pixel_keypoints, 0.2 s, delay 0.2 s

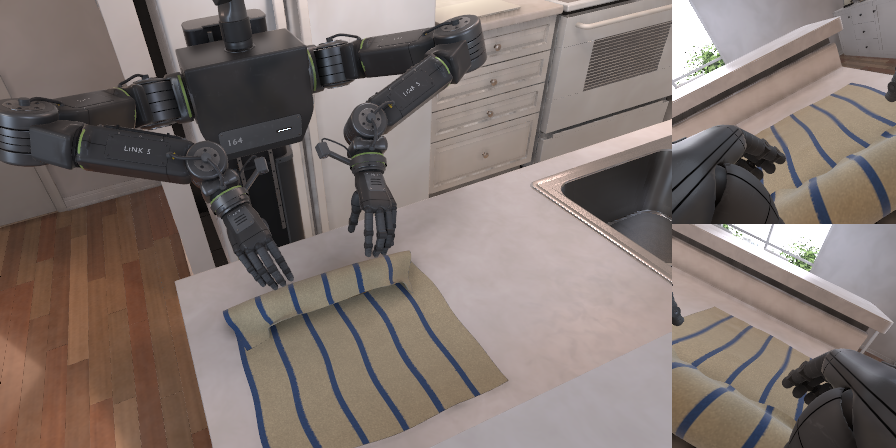R -96 66 835, 42 73 53, 34 42 -84, 80, tips 12 -7 104, 18 85 105, 3 85 105, -11 86 103, -23 84 88. L 44 25 870, -16 91 38, -34 -42 84, 80, tips 12 7 104, 18 -86 105, 3 -86 105, -11 -86 102, -23 -82 89. Base. Camera 643, -8 -79 -60

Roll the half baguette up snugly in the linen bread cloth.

R406482515437546508450584499t500499500i500501500m500500500r500501500l499501499 L535428515516512504535542505t500500500i500500500m500500500r500499500l499496498 B500500500
